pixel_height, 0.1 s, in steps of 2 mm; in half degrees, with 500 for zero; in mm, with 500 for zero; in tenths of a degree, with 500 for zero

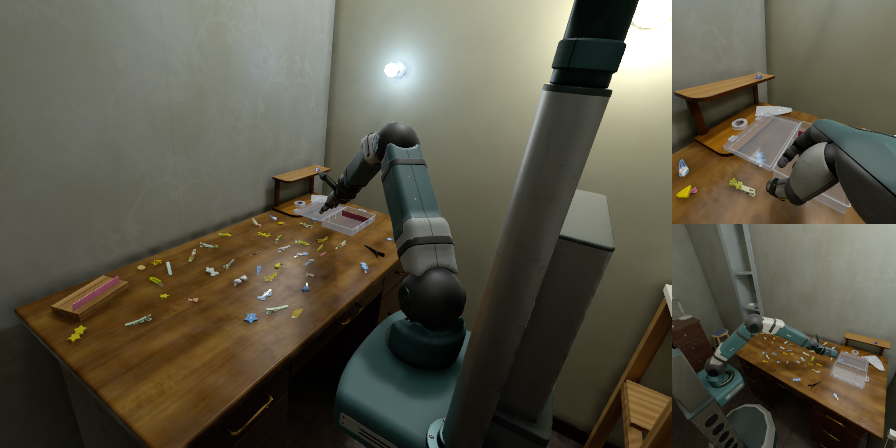R 0 503 1257, -55 79 25, 44 3 90, 10, tips 15 29 124, 15 65 125, 7 43 74. Base. Camera 1342, 3 41 91, 100 -8 0

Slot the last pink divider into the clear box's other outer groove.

R311211420499487494499t500500500i500500500m500500500 B500500500
